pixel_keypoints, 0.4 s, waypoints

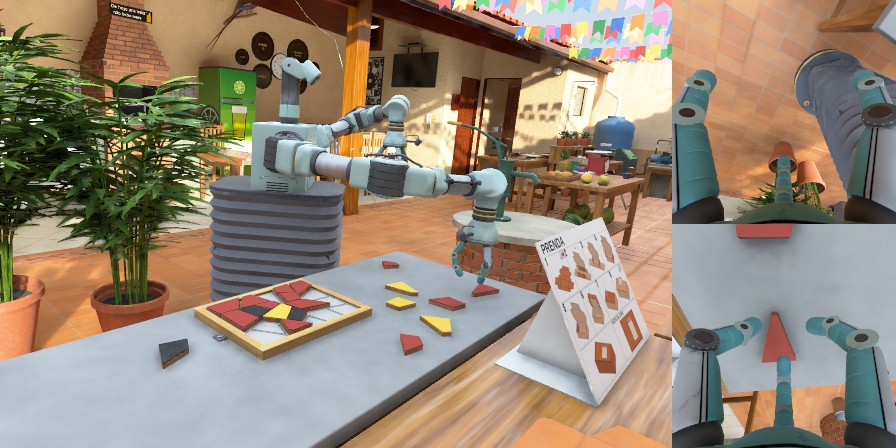R 371 134 1252, -9 97 22, -18 -23 96, 54, tips 0 -35 147, 30 18 147, -30 17 147. L 220 -210 1819, -6 97 23, 19 23 -95, 142, tips 0 82 147, 71 -41 147, -71 -41 147. Base. Camera 454, 6 -97 -23

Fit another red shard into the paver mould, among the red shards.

R655513522657584521641568525t500500500i500500500m500500500 L558372500 B500500500
